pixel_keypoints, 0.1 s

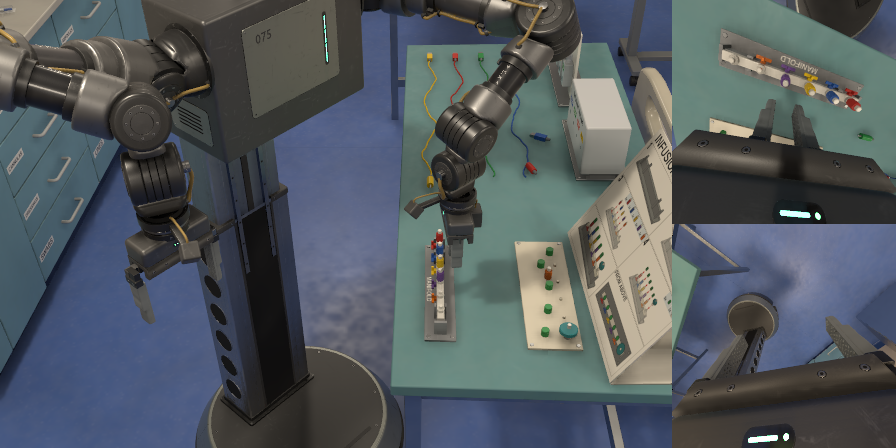R -223 98 1188, 6 78 62, -70 47 -53, 110. L 229 61 1575, 6 79 62, -2 -62 79, 25. Camera 1138, -6 -79 -62

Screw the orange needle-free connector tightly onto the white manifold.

R332502500382566500310634500 L643464502634529501647548503
